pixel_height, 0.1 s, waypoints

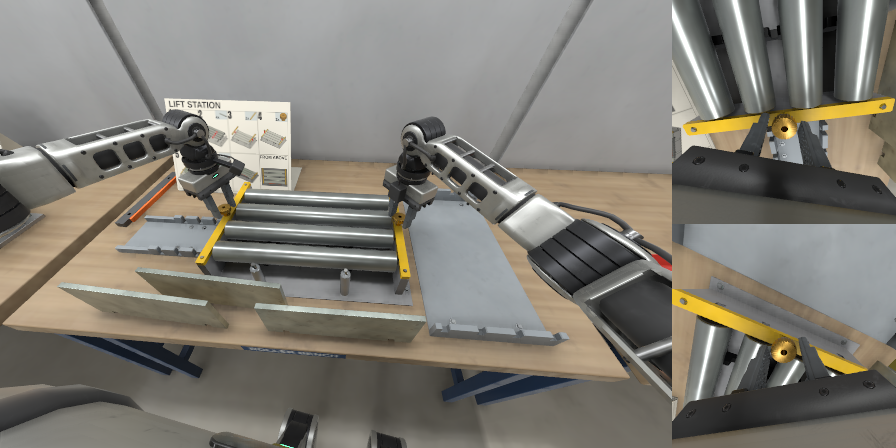R 161 394 405, 0 100 0, 55 0 -84, 41. L -295 395 441, 0 100 0, -43 0 -90, 41. Base. Head 11 46. Camera 502, 0 72 70, 100 0 0

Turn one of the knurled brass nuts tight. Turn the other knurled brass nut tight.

R399216108499400500500 L223207107500400499500 B500500500
